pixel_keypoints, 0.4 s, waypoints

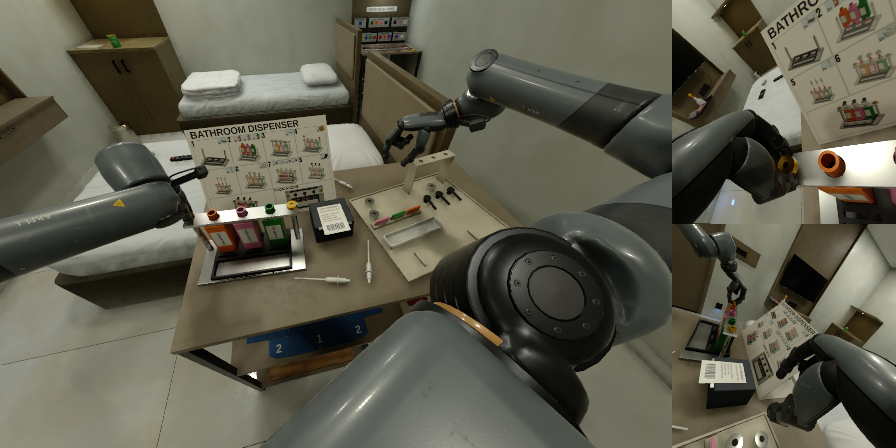R 160 -178 594, -33 67 66, -89 -46 2, 19, tips 17 22 124, 26 72 125, 6 44 75, -13 40 67. L -375 -22 562, 0 68 74, 62 58 -53, 18, tips 17 -30 123, 25 -66 125, 6 -63 125, -13 -41 59. Base. Head -38 48. Camera 564, 0 -67 -74

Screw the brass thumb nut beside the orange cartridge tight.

R586331501568404501551392501t500500500i500500500m500501499r500500500 L323426501349491505354481497t502484496i499510497m500507497r500499498 B500500499
